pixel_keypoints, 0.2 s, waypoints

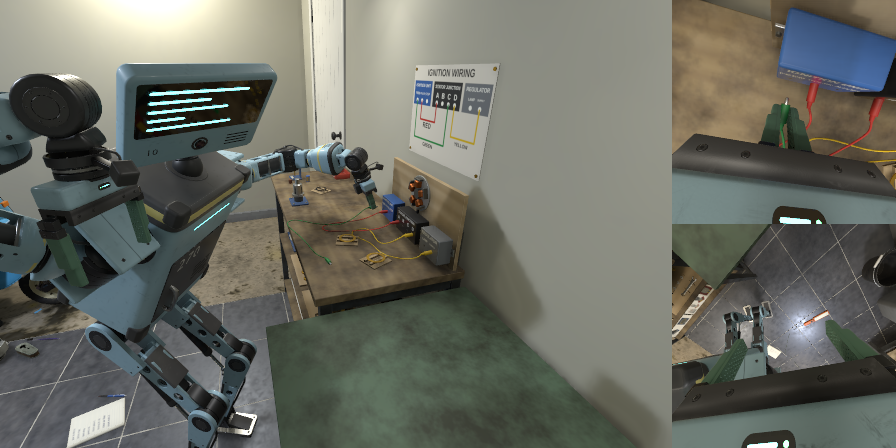R -328 44 482, 2 90 43, -20 42 -88, 110. L 148 -76 1328, 34 81 48, 27 40 -87, 11. Base. Camera 575, -1 -90 -43

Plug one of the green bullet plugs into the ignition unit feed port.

R251426500 L528436506539475510537473502 B500500500
